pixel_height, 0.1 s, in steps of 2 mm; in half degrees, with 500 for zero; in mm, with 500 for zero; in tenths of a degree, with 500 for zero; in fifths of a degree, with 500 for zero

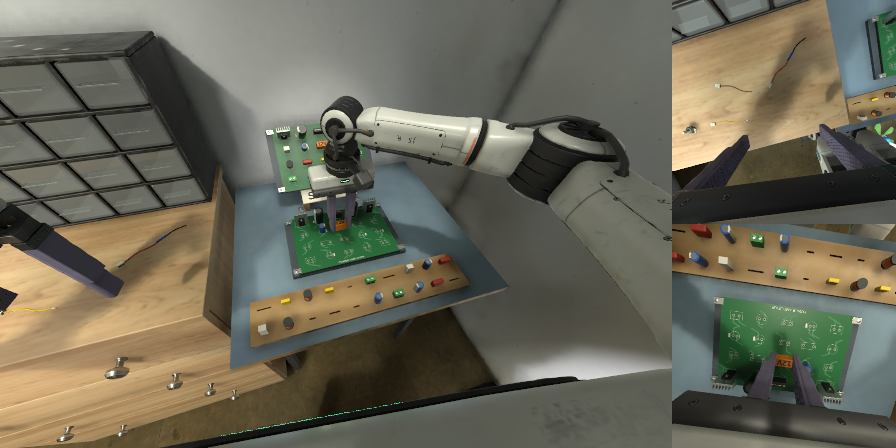R 11 427 374, 0 100 -1, -97 0 -26, 28. L -383 293 130, 0 100 0, 99 0 14, 128. Base. Head -8 49. Camera 1329, 0 75 66, 100 0 0

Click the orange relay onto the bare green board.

R339220449501500500473 L055292518500500500500 B500500500
